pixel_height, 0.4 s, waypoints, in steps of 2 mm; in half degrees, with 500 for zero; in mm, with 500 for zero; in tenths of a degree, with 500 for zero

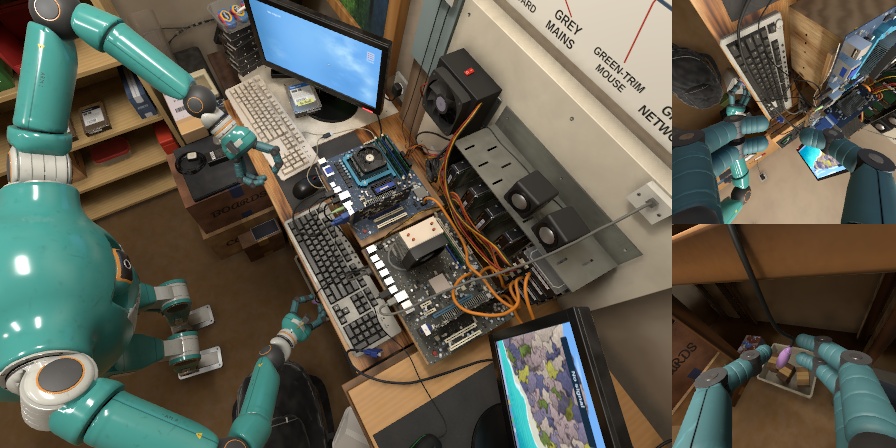R -45 1119 238, 46 49 74, 76 21 -61, 26, tips 0 -22 145, 12 21 147, -12 21 147. L -151 774 480, 63 63 -45, 77 -59 24, 30, tips 0 24 130, 12 -23 131, -12 -23 131. Base. Camera 1776, 2 91 42, 100 -2 0

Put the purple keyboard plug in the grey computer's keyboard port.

R314302328500500500488t500506500i500493500m500493500 L270177501500500500500t500500500i500500500m500500500 B500500500
